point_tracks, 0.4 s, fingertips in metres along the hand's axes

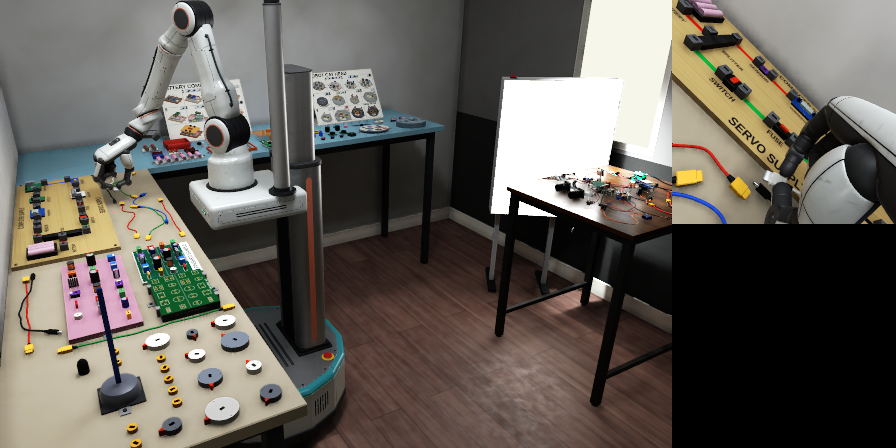R -779 -122 1905, -11 93 35, -77 15 -62, 1, tips 25 50 155, 26 81 157, 9 64 90, -14 61 80, -31 60 73. Base. Camera 1516, -2 -92 -39
0: (111.6, 155.0, 1.863)
1: (116.0, 188.0, 1.912)
2: (109.8, 188.7, 1.899)
3 thumb: (0.025, 0.050, 0.155)
4 index: (0.026, 0.081, 0.157)
5 middle: (0.009, 0.064, 0.090)
6 ring: (-0.014, 0.061, 0.080)
7 little: (-0.031, 0.060, 0.073)
base: (0.000, 0.000, 0.000)

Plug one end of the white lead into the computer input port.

0: (111.6, 157.0, 1.853)
1: (114.3, 190.0, 1.903)
2: (109.3, 190.9, 1.887)
3 thumb: (0.025, 0.057, 0.152)
4 index: (0.027, 0.074, 0.153)
6 ring: (-0.015, 0.061, 0.079)
7 little: (-0.031, 0.060, 0.072)
